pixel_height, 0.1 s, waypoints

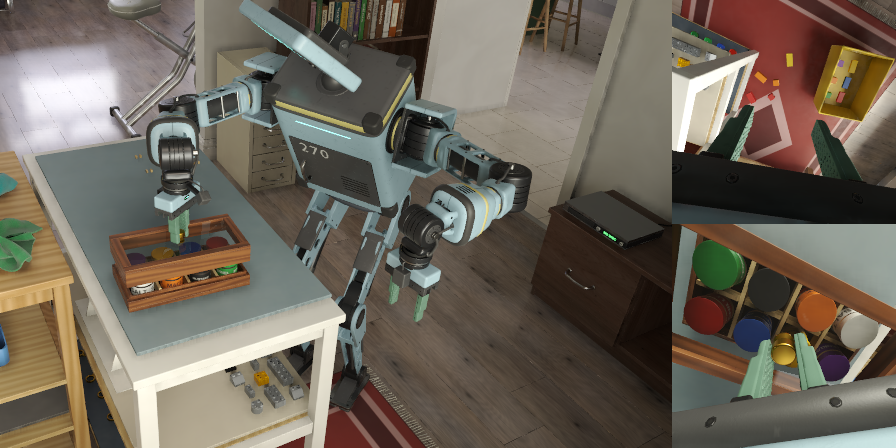R -277 931 1378, 1 100 -1, -42 0 -91, 23. L 240 955 1203, 0 100 1, 68 1 -73, 62. Base. Camera 1072, 5 53 84, 100 -9 0

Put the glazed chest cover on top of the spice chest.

R176240120499500497477 L405305117500500500500 B501501500
